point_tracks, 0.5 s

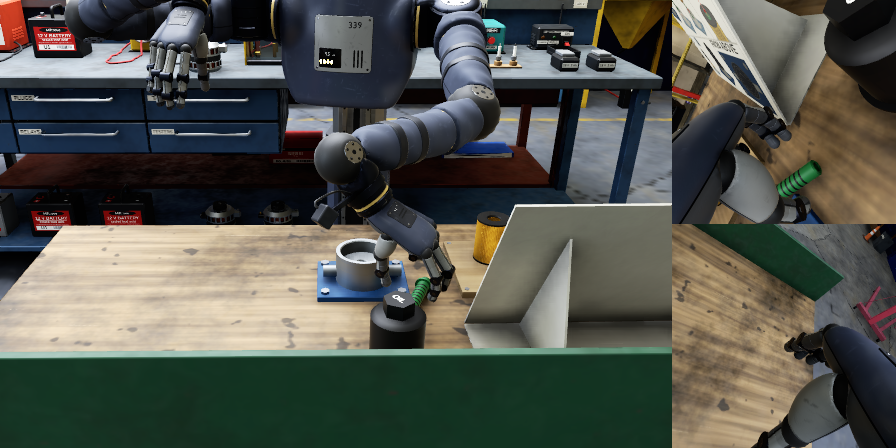R -244 -222 1064, -1 90 43, -21 42 -88, 96, tips 15 -12 123, 21 106 124, 4 106 125, -13 107 122, -28 104 102. L 112 91 951, 8 80 59, -91 -18 37, 60, tips 15 -9 124, 24 -84 125, 6 -85 125, -10 -40 66, -21 -39 60. Camera 551, 1 -90 -43
0: (183.5, 17.4, 1.013)
1: (203.9, 83.6, 1.116)
2: (175.7, 100.1, 1.013)
3: (0.015, -0.012, 0.123)
4: (0.021, 0.106, 0.124)
5: (0.004, 0.106, 0.125)
6: (-0.013, 0.107, 0.122)
7: (-0.028, 0.104, 0.102)
10: (407.7, 219.6, 0.880)
11: (383.9, 277.9, 0.966)
12: (434.8, 289.2, 0.936)
13: (0.015, -0.009, 0.124)
14: (0.024, -0.084, 0.125)
15: (0.006, -0.085, 0.125)
16: (-0.010, -0.040, 0.066)
17: (-0.021, -0.039, 0.060)

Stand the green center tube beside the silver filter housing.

0: (183.7, 17.0, 1.012)
1: (204.1, 83.3, 1.115)
2: (175.9, 99.7, 1.013)
10: (409.1, 227.2, 0.887)
11: (385.1, 284.5, 0.972)
12: (435.8, 295.8, 0.943)
14: (0.024, -0.085, 0.125)
17: (-0.021, -0.039, 0.061)
